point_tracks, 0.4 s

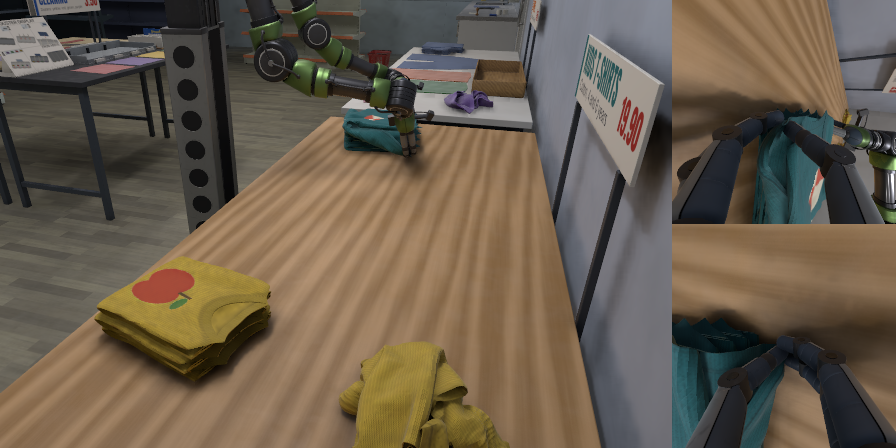R 223 -222 1515, 22 71 66, -1 68 -73, 0, tips 0 -4 147, 12 1 147, -12 6 148. L 262 -385 1727, 24 86 -45, -2 -46 -89, 18, tips 0 8 146, 12 -9 147, -12 -47 147. Base. Camera 504, 0 -89 -45
0: (403.2, 116.0, 1.435)
1: (408.1, 147.9, 1.522)
2: (408.7, 151.7, 1.508)
3: (0.000, -0.004, 0.147)
4: (0.012, 0.001, 0.147)
5: (-0.012, 0.006, 0.148)
10: (400.3, 86.2, 1.781)
11: (411.3, 108.1, 1.710)
12: (410.0, 115.4, 1.745)
13: (0.000, 0.008, 0.146)
14: (0.012, -0.009, 0.147)
15: (-0.012, -0.047, 0.147)
base: (0.000, 0.000, 0.000)

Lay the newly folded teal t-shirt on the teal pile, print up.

0: (403.2, 116.0, 1.435)
1: (408.1, 148.0, 1.522)
2: (408.7, 151.8, 1.508)
3: (0.000, 0.015, 0.136)
4: (0.012, -0.010, 0.141)
5: (-0.012, -0.010, 0.141)
10: (400.2, 86.8, 1.785)
11: (410.8, 110.4, 1.722)
12: (410.2, 114.1, 1.740)
13: (0.000, -0.008, 0.139)
14: (0.012, 0.005, 0.143)
15: (-0.012, -0.036, 0.146)
